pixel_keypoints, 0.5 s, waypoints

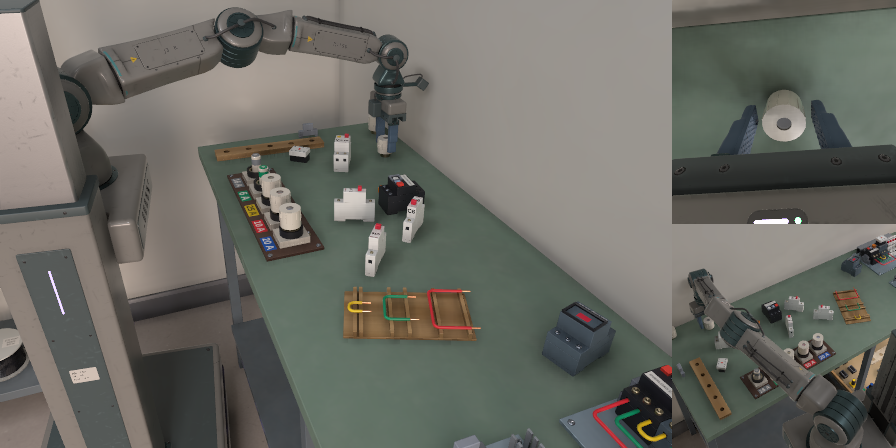R 126 -205 1379, 0 85 53, 36 49 -79, 55. Base. Camera 1378, 0 -85 -52

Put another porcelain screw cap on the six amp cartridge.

R551308499544372491553383507 B500500500
